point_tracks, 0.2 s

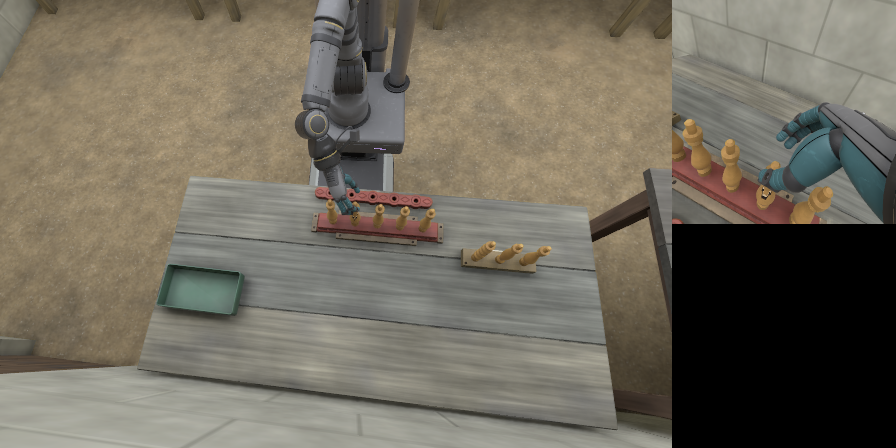R 50 -62 895, 56 34 76, -11 94 -34, 39, tips 13 14 104, 18 65 106, 3 65 105. Base. Camera 1020, -5 -34 -94
0: (327.4, 177.9, 0.804)
1: (355.6, 188.0, 0.904)
2: (353.6, 209.1, 0.885)
3: (0.013, 0.014, 0.104)
4: (0.018, 0.065, 0.106)
5: (0.003, 0.065, 0.105)
base: (0.000, 0.000, 0.000)

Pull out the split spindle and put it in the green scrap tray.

0: (327.2, 181.8, 0.824)
1: (354.9, 191.3, 0.925)
2: (352.9, 212.0, 0.905)
4: (0.018, 0.065, 0.105)
